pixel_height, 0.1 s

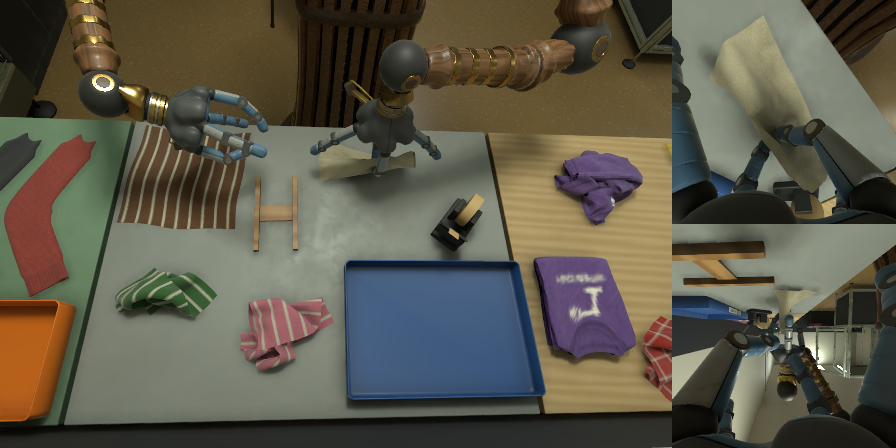R -125 658 463, 92 40 0, 28 -65 71, 25, tips 0 -23 179, 139 0 161, 0 22 179, -139 0 161. L 148 739 476, 0 100 0, 0 0 100, 6, tips 0 -5 169, 148 0 156, 0 -30 180, -146 0 157. Base. Camera 800, 6 93 37, 100 -7 0

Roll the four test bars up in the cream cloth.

R257136142500500501499i501500499m500499500r499500499 L375156062500500500494t500496497i500500500m500509496r500500500 B500500500
